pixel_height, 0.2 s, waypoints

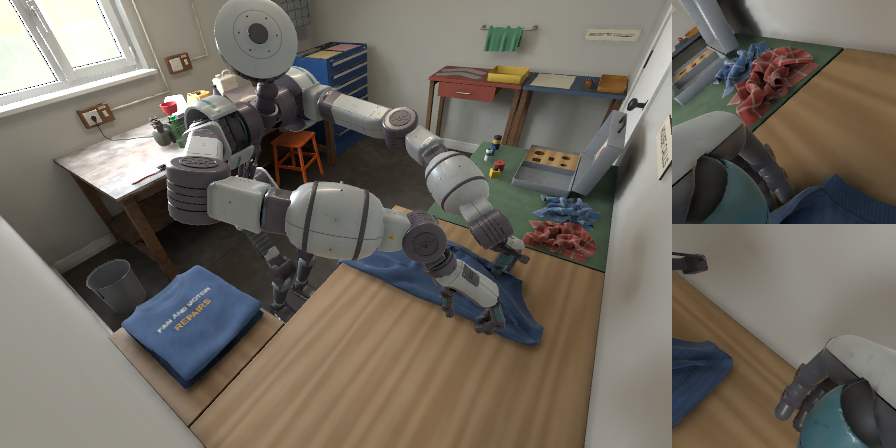R 244 633 419, 0 100 0, 89 0 -46, 44, tips 21 26 153, 30 90 155, 6 91 154. L 455 772 669, -1 100 -1, -78 -1 -62, 30, tips 21 -33 153, 30 -82 155, 6 -84 155. Base. Camera 797, -5 63 77, 100 8 0

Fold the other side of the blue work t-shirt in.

R465315164500500500499t500500500i500500500m500499500 L499270024500501500491t500495500i500506500m500506500 B499500500
